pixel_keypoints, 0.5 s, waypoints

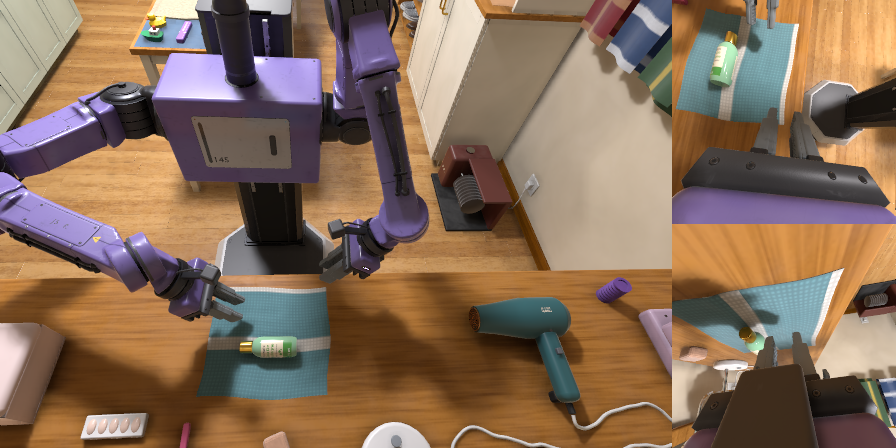R -198 164 707, 55 50 67, -2 -79 61, 25. L -16 94 731, -63 50 60, -2 -78 63, 21. Base. Camera 740, 6 -57 -82

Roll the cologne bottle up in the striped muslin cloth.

R342551599387601594389577586 L518553580481577572481602574 B500500500
